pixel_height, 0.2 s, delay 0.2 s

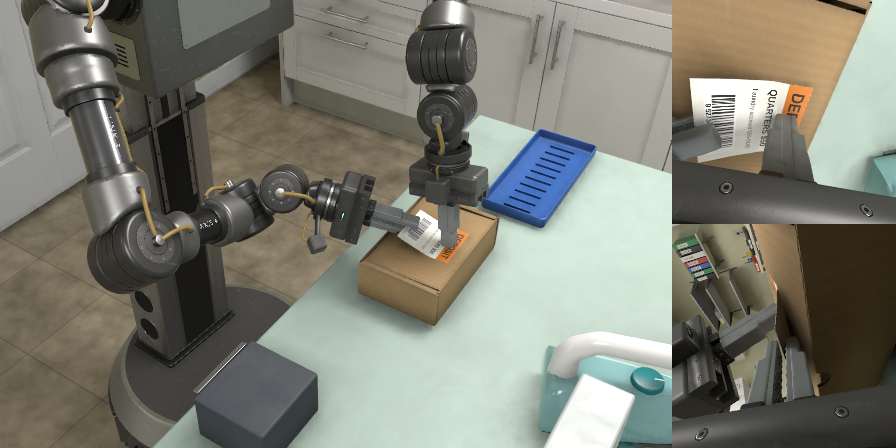R 119 782 975, 96 19 -20, -18 98 11, 6. L 177 784 945, 8 97 -21, 83 -18 -53, 0. Base. Camera 863, 0 62 78, 100 0 0

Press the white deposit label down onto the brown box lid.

R382219093501501501502 L448238077500500500501 B500500500
